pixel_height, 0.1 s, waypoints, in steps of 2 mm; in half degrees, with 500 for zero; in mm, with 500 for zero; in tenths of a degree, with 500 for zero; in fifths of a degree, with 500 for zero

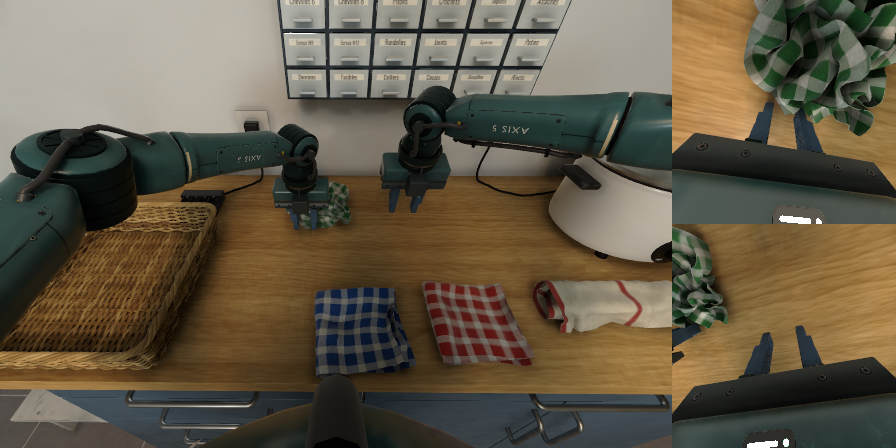R 137 362 458, 0 98 21, 100 0 -1, 33. L -71 442 492, -1 99 11, 100 1 0, 30. Base. Head 0 42. Camera 1358, 0 67 74, 100 0 0

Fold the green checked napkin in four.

R402205498499500500500 L304224456500500500500 B500500500 E500501
